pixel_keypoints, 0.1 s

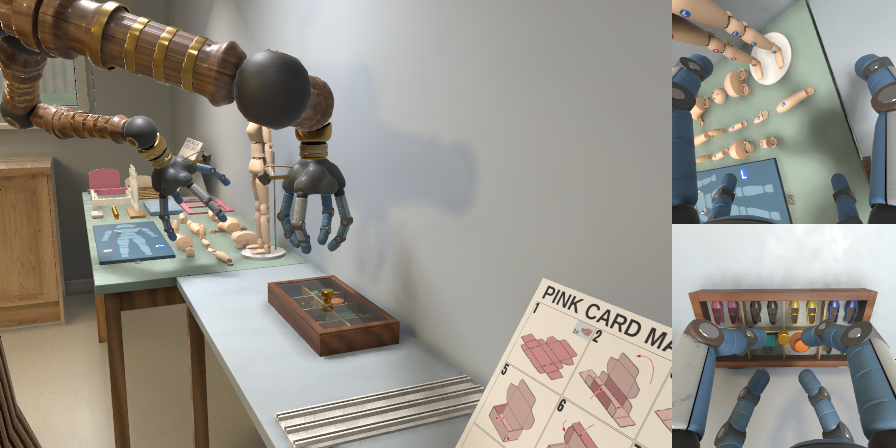R -46 37 1343, 0 98 22, 39 -20 90, 60, tips 0 -40 179, 40 0 179, 0 39 178, -40 0 179. L -386 -46 1762, 38 66 64, 70 24 -67, 195, tips 0 110 179, 110 0 179, 0 -110 179, -110 0 179. Base. Camera 500, 0 -98 -21

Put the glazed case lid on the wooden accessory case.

R477439500469529498485515502t500500500i500500500m500500500r500500500 L340429500385488500343462500 B500500500
